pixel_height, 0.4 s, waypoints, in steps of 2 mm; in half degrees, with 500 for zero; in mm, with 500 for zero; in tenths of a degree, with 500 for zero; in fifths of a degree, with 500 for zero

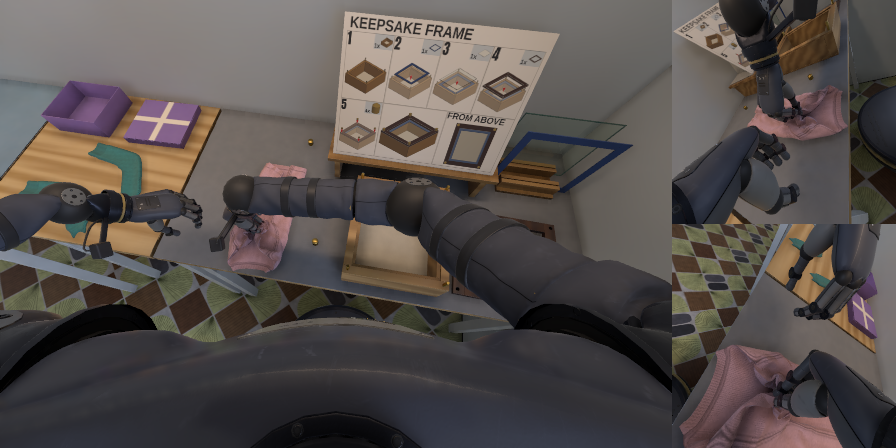R -216 653 277, 28 96 -4, -87 27 41, 0, tips 14 40 126, 22 49 125, 3 50 126, -12 47 121, -28 49 110. L -369 606 261, 0 100 0, -87 0 -50, 35, tips 15 -22 124, 21 -72 125, 4 -71 125, -13 -72 122, -27 -74 109. Base. Head 0 66. Camera 1468, 0 91 41, 100 0 0

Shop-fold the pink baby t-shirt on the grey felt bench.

R253228408500500505500t502504498i499505501m501506500r499511501l499507501 L185226431500500500501t500500500i500499500m500500500r500500499l500500500 B500500500 E501500
